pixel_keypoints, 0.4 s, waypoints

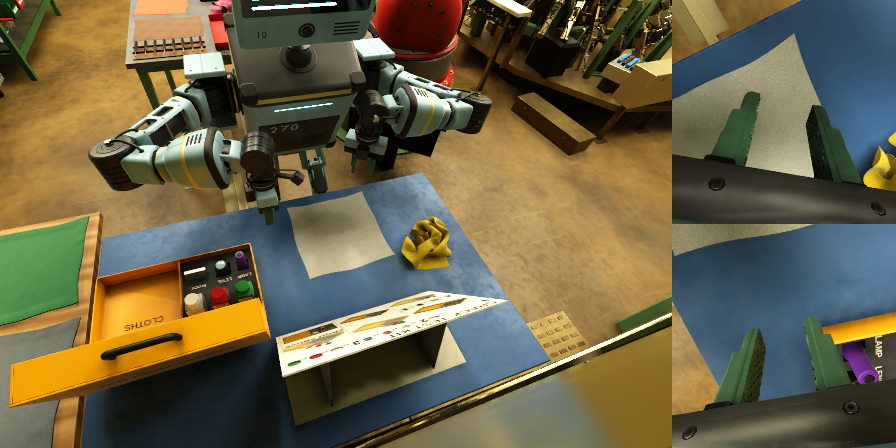R -180 -25 869, -6 61 79, 31 76 -57, 33. L 78 -161 984, -5 60 79, 95 28 -15, 39. Base. Camera 812, 6 -60 -80

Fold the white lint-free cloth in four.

R444413567446450559450470561 L530379524531431517519419526
